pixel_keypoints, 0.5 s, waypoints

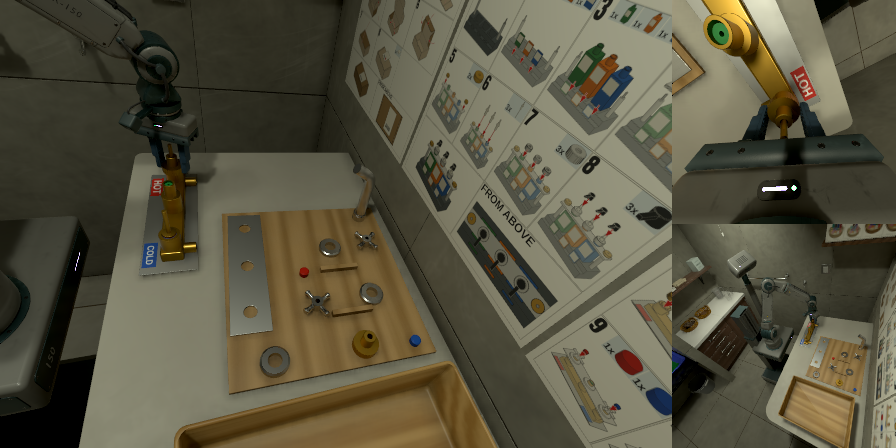R -358 -132 725, -19 68 70, -97 -24 -3, 44. Base. Camera 1432, 19 -69 -70

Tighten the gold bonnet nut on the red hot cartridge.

R328334498354415498321403499 B500500500
